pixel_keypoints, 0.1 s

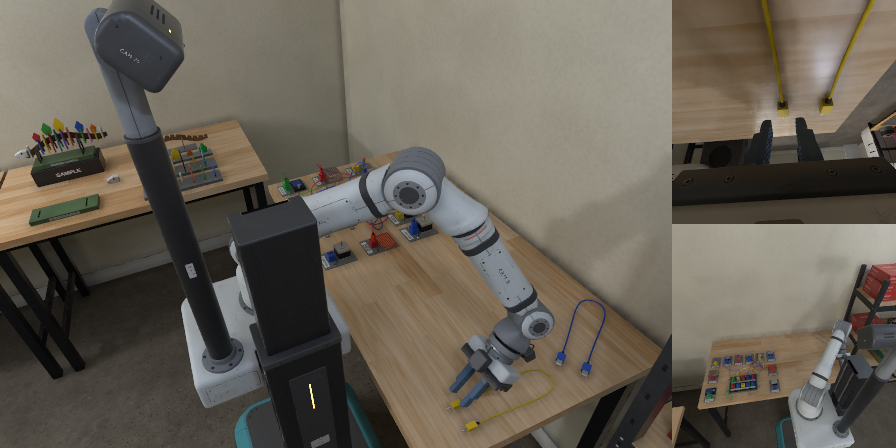R 266 362 943, -54 80 28, 39 53 -76, 27. Base. Camera 910, -7 -80 -60

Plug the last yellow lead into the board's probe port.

R661699517617744510630771511 B500500500
